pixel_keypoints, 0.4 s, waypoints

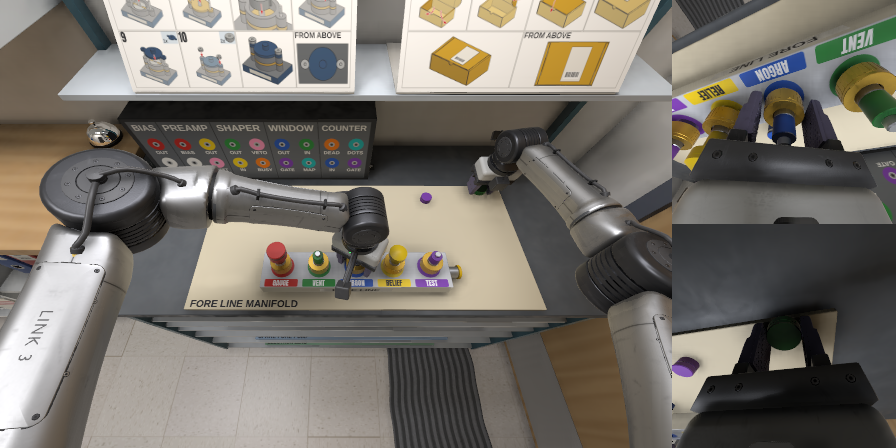R 404 -104 741, 0 40 92, 100 0 0, 39. L 45 80 571, 0 52 85, -87 -43 26, 51. Base. Head 0 59. Camera 604, 0 -52 -85

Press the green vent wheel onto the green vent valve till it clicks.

R667404500639443500646443500 L524513499504562471534545528 B500500500 E500500
